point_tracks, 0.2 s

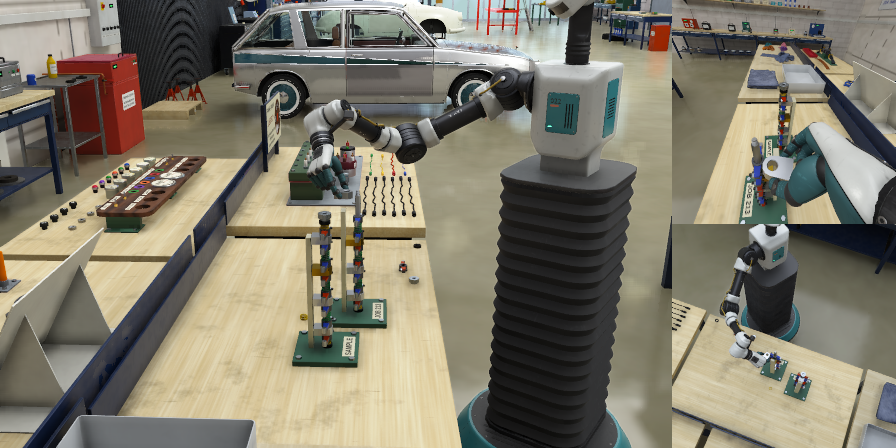R 14 -84 1817, 48 87 5, -44 29 -85, 16, tips 16 24 125, 15 65 126, 7 45 62, -10 43 56, -22 42 51. Base. Camera 1587, -1 -95 -32
0: (318.3, 151.2, 1.812)
1: (343.4, 189.5, 1.833)
2: (337.3, 193.0, 1.802)
3: (0.016, 0.024, 0.125)
4: (0.015, 0.065, 0.126)
5: (0.007, 0.045, 0.062)
6: (-0.010, 0.043, 0.056)
7: (-0.022, 0.042, 0.051)
base: (0.000, 0.000, 0.000)

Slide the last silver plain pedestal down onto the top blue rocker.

0: (316.5, 144.4, 1.782)
1: (341.5, 183.3, 1.804)
2: (338.8, 185.4, 1.785)
3: (0.018, 0.043, 0.120)
4: (0.018, 0.047, 0.120)
6: (-0.011, 0.043, 0.055)
7: (-0.021, 0.041, 0.051)
